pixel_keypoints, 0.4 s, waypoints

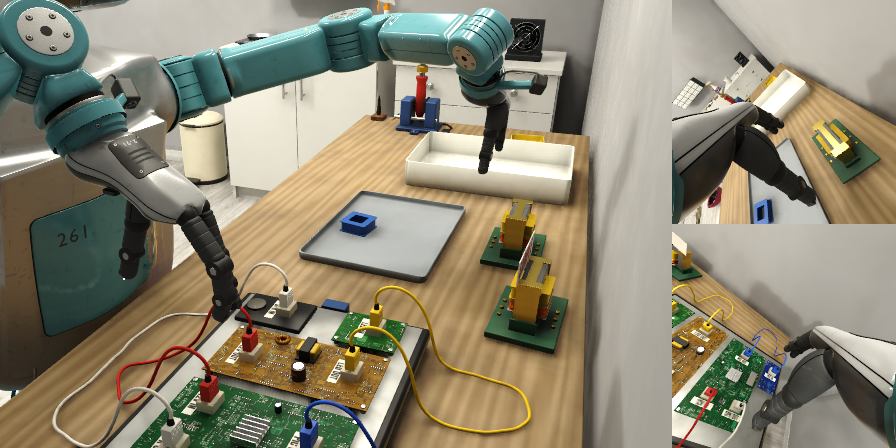R -143 53 549, 0 90 43, 87 21 -45, 96, tips 15 -12 123, 21 106 124, 4 106 125. L 251 -113 1002, 1 90 44, -38 41 -83, 96, tips 15 11 123, 21 -105 124, 4 -106 125. Base. Camera 516, 0 -90 -43

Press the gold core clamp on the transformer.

done
